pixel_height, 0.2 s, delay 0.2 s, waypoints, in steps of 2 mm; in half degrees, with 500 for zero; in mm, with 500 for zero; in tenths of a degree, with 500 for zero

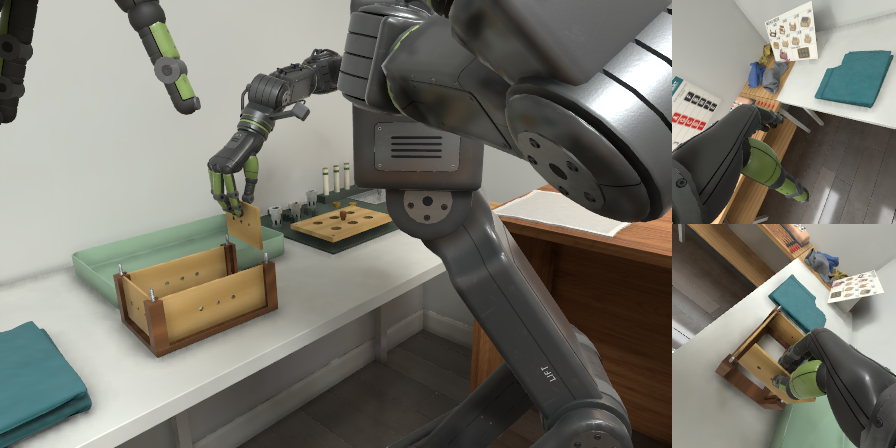R -183 248 869, 1 100 0, -65 0 -76, 2, tips 15 37 125, 21 55 127, 4 54 125, -12 49 122, -28 50 109. L -160 18 330, 1 100 0, 99 -1 12, 96, tips 15 12 123, 21 -106 124, 4 -106 125, -13 -107 122, -28 -104 102. Base. Camera 1192, -1 31 95, 100 3 0

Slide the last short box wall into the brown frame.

R239207472500500500498t499509497i500492497m500499499r500497498l500500500 L093098587500500500500 B500500500
